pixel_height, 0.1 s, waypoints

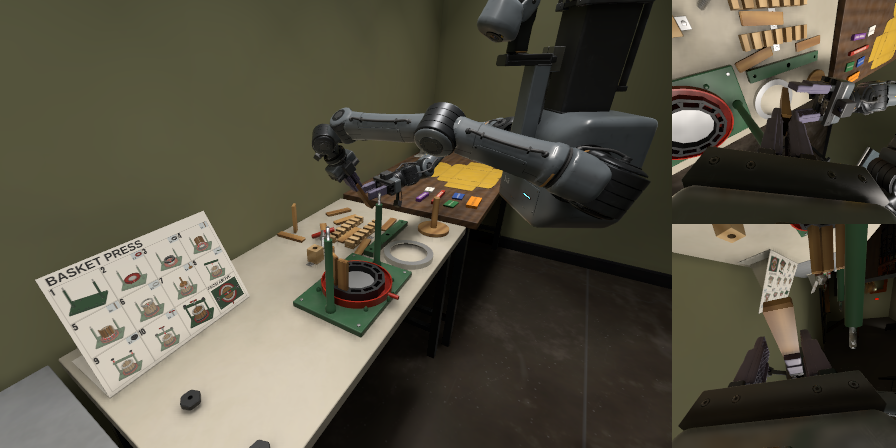R 97 413 1095, -81 11 -57, 58 -1 -82, 46. L 58 373 1061, 47 81 34, 67 -58 47, 11. Base. Camera 664, -1 44 90, 100 2 0

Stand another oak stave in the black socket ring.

R358195231501513486500 L353189280502514512489 B500500500
